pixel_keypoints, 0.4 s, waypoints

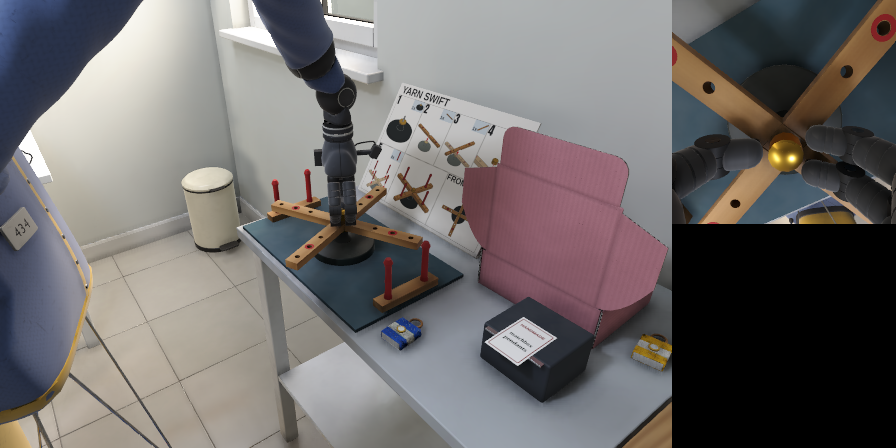R 12 -17 1078, 5 87 50, 5 50 -87, 31, tips 0 -28 158, 15 26 160, -15 26 160. Base. Camera 617, -4 -86 -50

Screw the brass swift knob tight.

R501409499496483491513492509t500500501i500499500m500500500 B500500500
